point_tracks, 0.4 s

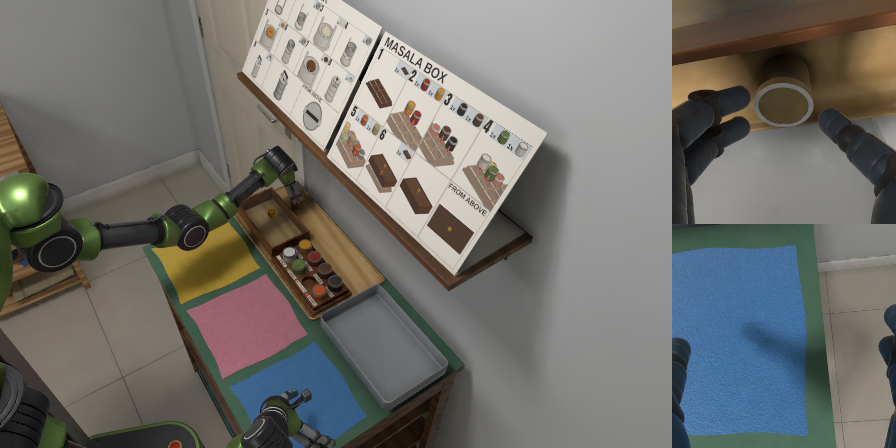R -60 445 1246, 48 34 81, 55 61 -58, 126, tips 0 -75 146, 12 74 147, -12 74 147. L -137 -103 1866, 26 60 75, -29 -69 66, 46, tips 0 32 146, 12 -31 146, -12 -31 146. Base. Camera 1343, 0 -69 -72
0: (278.9, 415.1, 1.149)
1: (292.5, 392.8, 1.288)
2: (325.7, 444.8, 1.204)
3: (0.000, -0.075, 0.146)
4: (0.012, 0.074, 0.147)
5: (-0.012, 0.074, 0.147)
10: (283.2, 169.3, 1.776)
11: (292.7, 186.8, 1.888)
12: (297.3, 199.4, 1.845)
13: (0.000, 0.032, 0.146)
14: (0.012, -0.031, 0.146)
15: (-0.012, -0.031, 0.146)
base: (0.000, 0.000, 0.000)

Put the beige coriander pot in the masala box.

0: (278.9, 415.3, 1.149)
1: (292.5, 392.8, 1.288)
2: (325.7, 444.9, 1.204)
10: (283.3, 172.3, 1.786)
11: (292.9, 189.5, 1.898)
12: (297.6, 202.1, 1.854)
13: (0.000, 0.032, 0.145)
